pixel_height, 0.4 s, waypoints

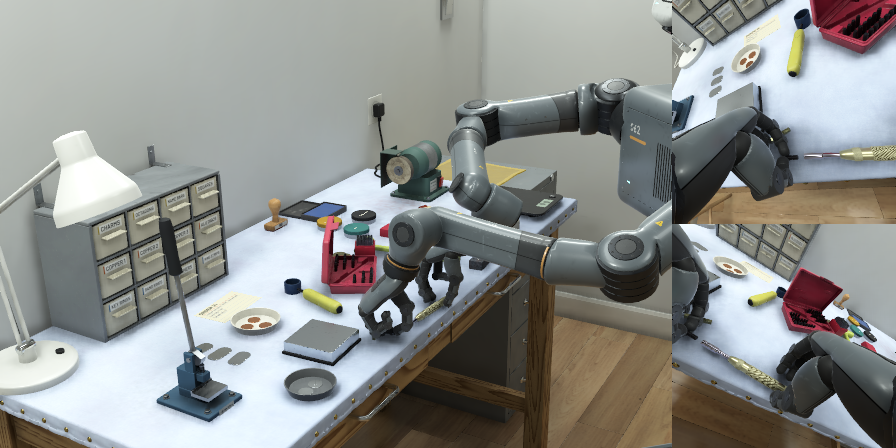R 172 739 1567, -8 99 -11, -78 0 62, 25, tips 17 26 123, 25 68 124, 6 68 124, -13 40 67. L 77 754 1439, 30 95 -3, 94 -30 -17, 0, tips 17 -36 107, 24 -52 109, 6 -44 67, -13 -41 60. Camera 760, -1 35 94, 100 4 0

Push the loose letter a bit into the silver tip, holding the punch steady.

R438299014501500500501t500500500i500501500m500500500r500500500 L393335006500500501500t501497499i500503498m500500501r500500500
